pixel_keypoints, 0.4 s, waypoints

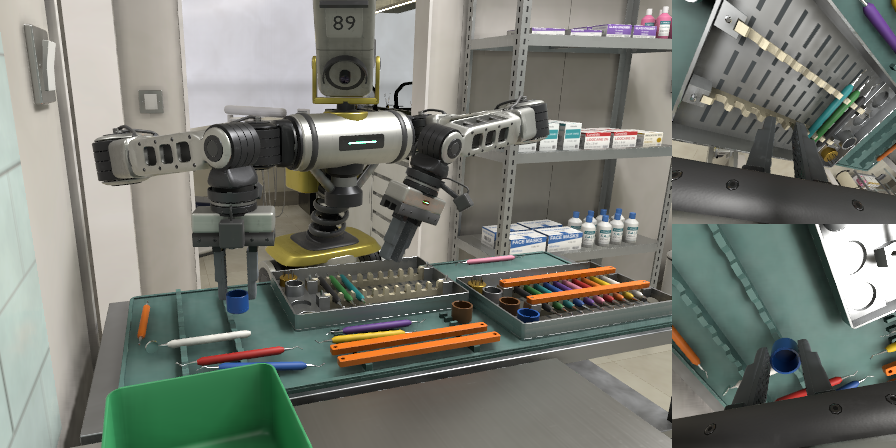R -143 96 766, -1 97 26, 100 -1 7, 31. L 99 52 934, -38 91 15, -71 -19 -68, 19. Base. Camera 370, 0 -96 -27

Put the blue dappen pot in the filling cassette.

R456468537451582542463585531 L625435554604530563607522571 B500500500
